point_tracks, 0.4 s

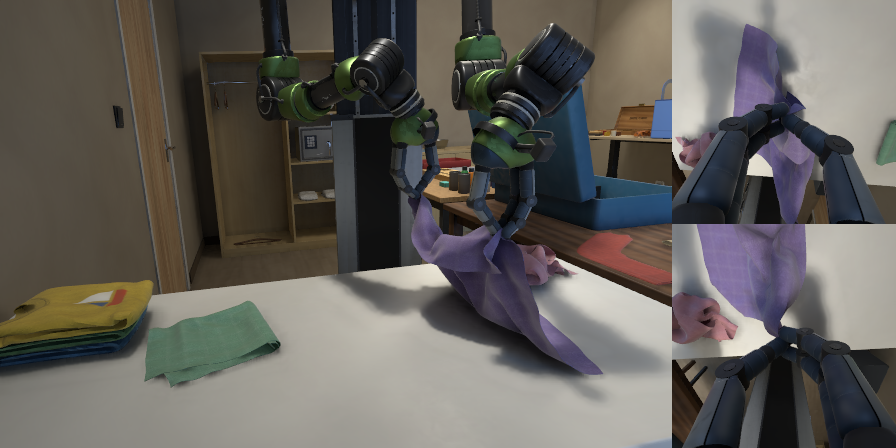R 151 -64 815, 5 97 24, -97 10 -21, 0, tips 0 -4 144, 12 4 146, -12 3 146. L 237 4 618, 5 97 24, -97 10 -21, 0, tips 0 6 145, 12 -3 146, -12 -5 147. Base. Camera 1149, -4 -97 -24
0: (413.9, 125.1, 0.786)
1: (418.9, 189.1, 0.817)
2: (409.1, 189.9, 0.812)
3: (0.000, -0.004, 0.144)
4: (0.012, 0.004, 0.146)
5: (-0.012, 0.003, 0.146)
10: (502.4, 141.2, 0.589)
11: (492.5, 226.1, 0.616)
12: (504.8, 224.8, 0.620)
13: (0.000, 0.006, 0.145)
14: (0.012, -0.003, 0.146)
15: (-0.012, -0.005, 0.147)
base: (0.000, 0.000, 0.000)

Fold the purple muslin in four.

0: (408.8, 118.0, 0.782)
1: (413.8, 182.9, 0.810)
2: (403.9, 183.5, 0.806)
3: (0.000, 0.017, 0.131)
4: (0.012, -0.013, 0.137)
5: (-0.012, -0.015, 0.137)
10: (500.0, 132.0, 0.585)
11: (490.0, 218.2, 0.608)
12: (502.2, 217.0, 0.613)
13: (0.000, -0.018, 0.131)
14: (0.012, 0.015, 0.137)
15: (-0.012, 0.015, 0.137)
